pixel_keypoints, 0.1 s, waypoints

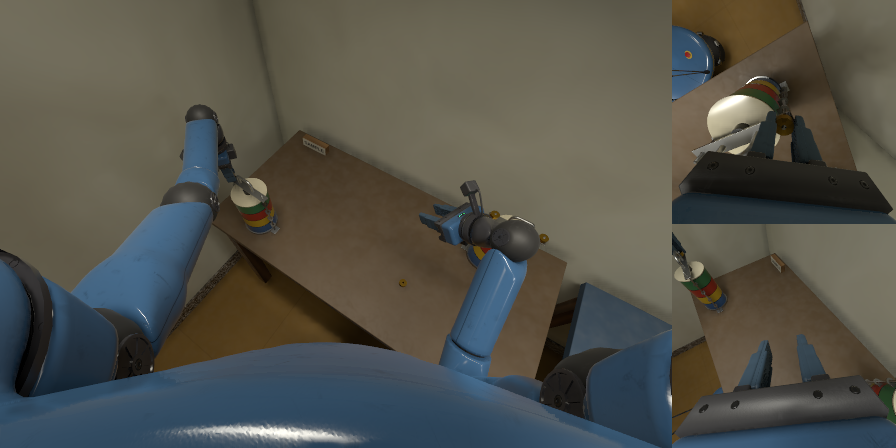R 241 -25 694, -34 -25 91, 85 -50 19, 36. L -355 -165 921, 0 50 87, -32 -82 47, 24. Base. Camera 1697, 0 -50 -87

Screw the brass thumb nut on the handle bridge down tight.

R631503499 L381386500393422494394429506 B500500500
